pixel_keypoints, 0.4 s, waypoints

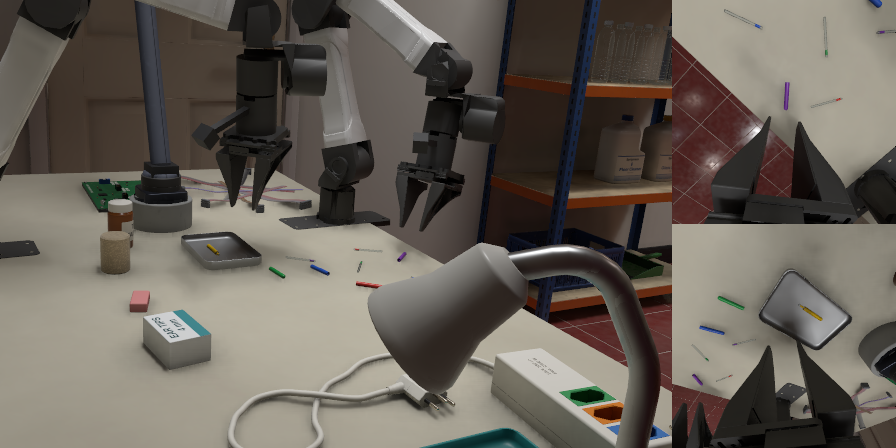R -130 -34 1000, -6 91 40, -96 -16 21, 29. L 119 -3 1095, -19 98 4, -88 -19 43, 30. Camera 339, 7 -96 -27

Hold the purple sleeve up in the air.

R408340500 L582423487552534485580543486
